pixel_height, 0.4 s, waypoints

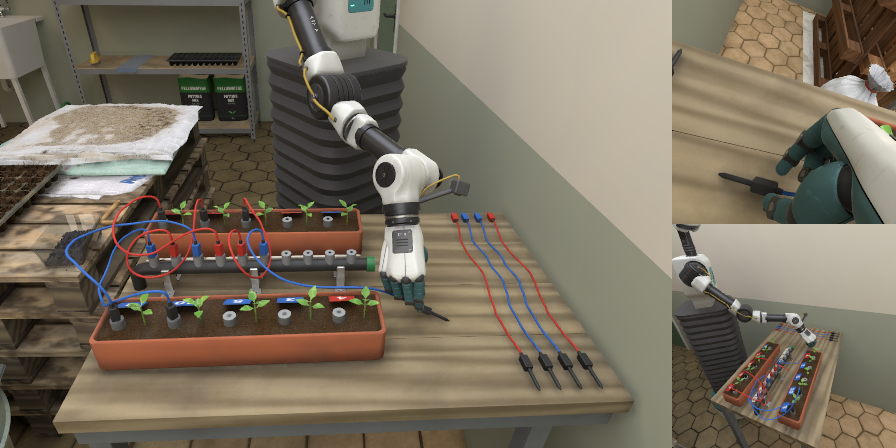R 157 537 605, 26 97 3, -20 8 -98, 9, tips 15 29 125, 15 64 126, 6 43 74, -10 40 66, -22 39 60. Base. Camera 586, 1 53 85, 100 -1 0

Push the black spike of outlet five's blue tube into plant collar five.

R421306028502501500499t500500500i500501500m500500500r500500500l500500500 B500500500
